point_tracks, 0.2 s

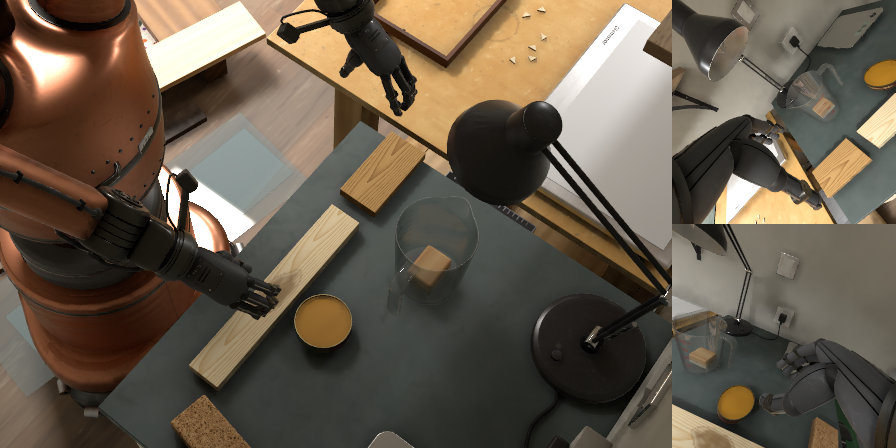R -100 73 1276, 44 13 89, 71 56 -43, 39, tips 13 13 104, 18 64 105, 3 65 105, -10 65 102. L 52 -191 1394, -2 45 89, -79 -56 26, 81, tips 13 10 103, 18 -89 104, 3 -89 105, -11 -90 102. Camera 2282, 1 -46 -89
0: (207.2, 271.3, 1.169)
1: (243.0, 266.5, 1.288)
2: (273.4, 292.6, 1.263)
3: (0.013, 0.013, 0.104)
4: (0.018, 0.064, 0.105)
5: (0.003, 0.065, 0.105)
6: (-0.010, 0.065, 0.102)
10: (376.6, 36.5, 1.288)
11: (343.3, 70.9, 1.408)
12: (399.8, 107.6, 1.381)
13: (0.013, 0.010, 0.103)
14: (0.018, -0.089, 0.104)
15: (0.003, -0.089, 0.105)
16: (-0.011, -0.090, 0.102)

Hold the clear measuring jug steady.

0: (212.6, 277.3, 1.209)
1: (266.3, 263.9, 1.317)
2: (290.5, 291.0, 1.287)
3: (0.013, 0.012, 0.104)
4: (0.018, 0.063, 0.105)
5: (0.003, 0.064, 0.105)
6: (-0.010, 0.063, 0.102)
10: (383.6, 57.8, 1.275)
11: (349.6, 90.8, 1.395)
12: (406.7, 128.2, 1.368)
